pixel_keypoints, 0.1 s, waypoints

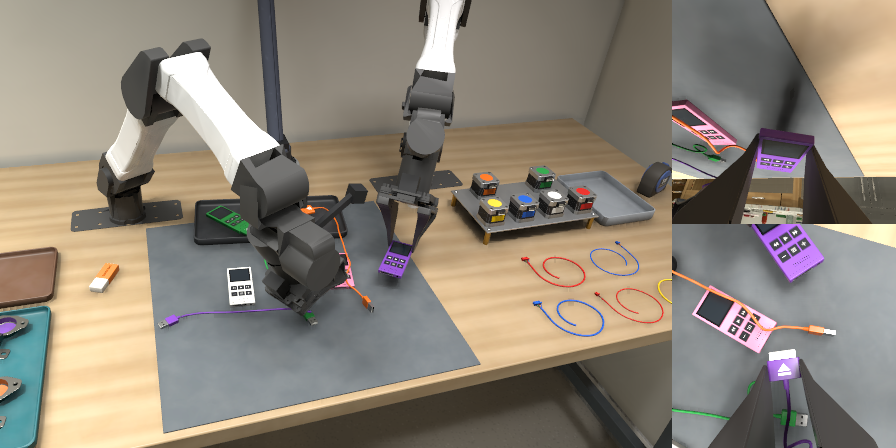R 0 75 898, 31 54 78, 73 39 -56, 25. L 115 33 1010, -24 97 4, 93 24 -26, 39. Camera 642, 6 -82 -57

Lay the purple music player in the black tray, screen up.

R479506508498560503514575509 L583429494576534496550522497
